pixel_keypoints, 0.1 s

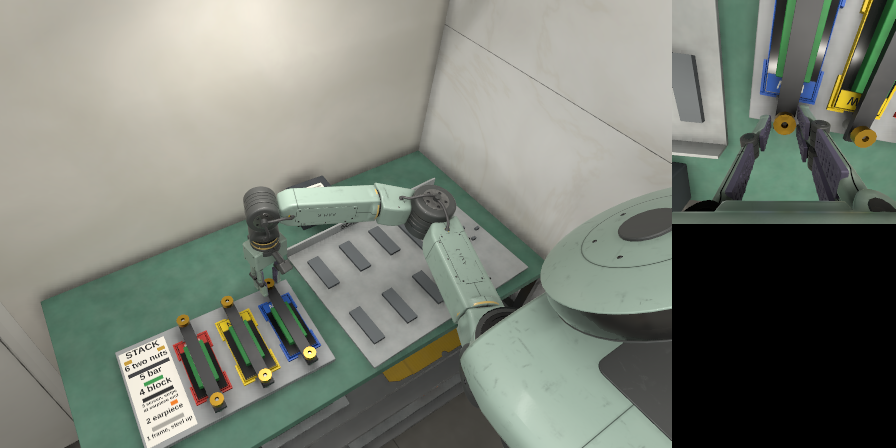R -160 136 1171, -4 68 74, -75 46 -47, 33. Base. Camera 1021, 4 -68 -73

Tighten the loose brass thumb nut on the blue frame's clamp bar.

R429535500436573501428594499 B500500500
